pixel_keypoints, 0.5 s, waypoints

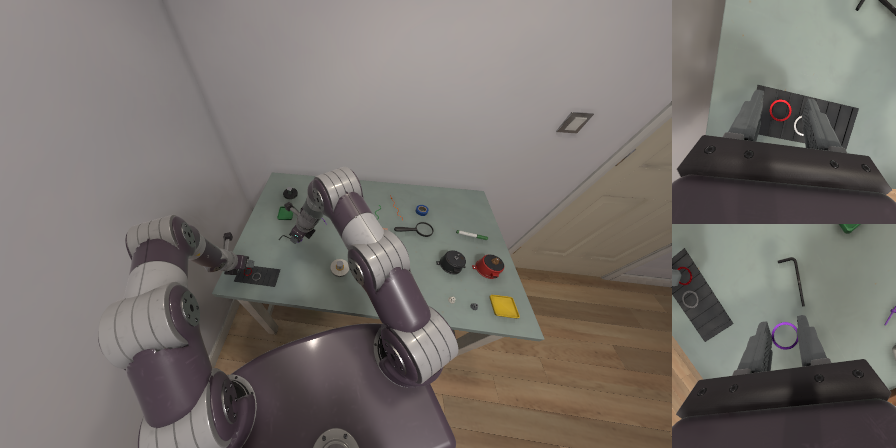R -160 52 919, -37 40 84, 49 -68 54, 34. L -370 159 904, 3 23 97, 100 6 -5, 51. Base. Camera 865, 0 -63 -78

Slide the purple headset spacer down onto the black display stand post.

R468500500458522504463512497 L397562527418564524404563523 B500500500
